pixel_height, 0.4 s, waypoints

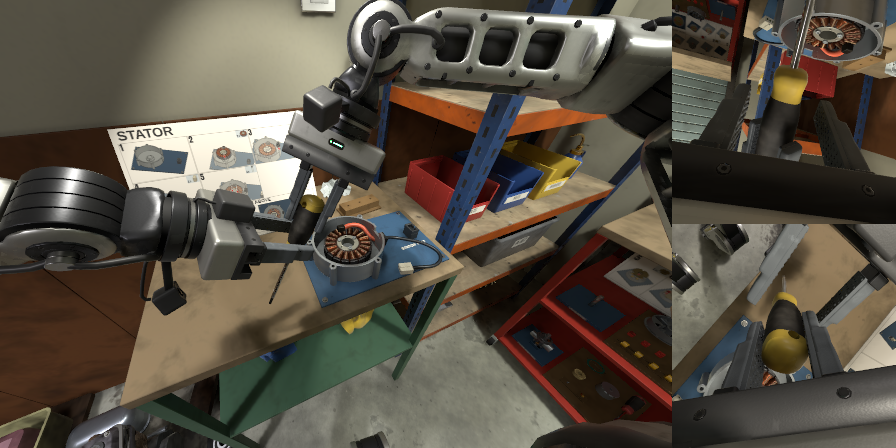R -40 194 245, -40 88 -24, -91 -36 20, 32. L -62 225 234, 70 55 45, -54 0 84, 57. Base. Head -14 40. Camera 420, 0 65 76, 100 0 0

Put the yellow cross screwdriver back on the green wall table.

R306216226500500500490 L295237193500500500500 B500500500
